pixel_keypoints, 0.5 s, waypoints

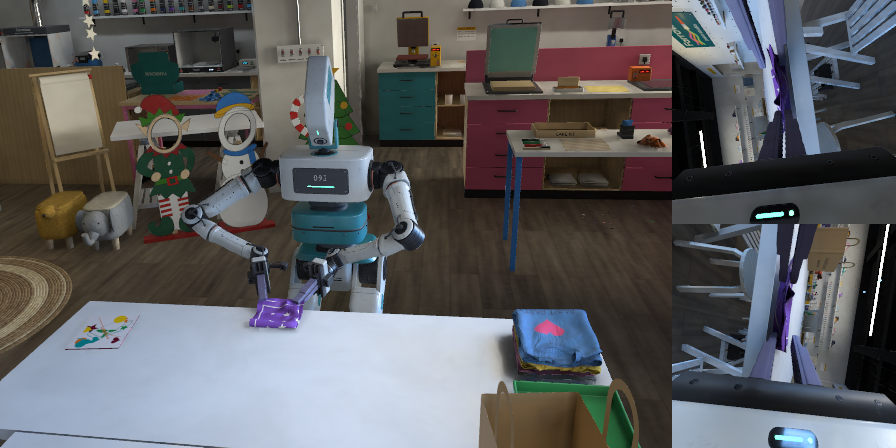R -234 251 2011, 16 52 -84, -7 -84 -54, 24. L -124 253 2007, -48 50 -72, 8 84 54, 5. Base. Camera 1725, -4 -93 -35

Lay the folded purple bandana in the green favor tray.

R425583499427620495426613502 L479584500461618499460613501
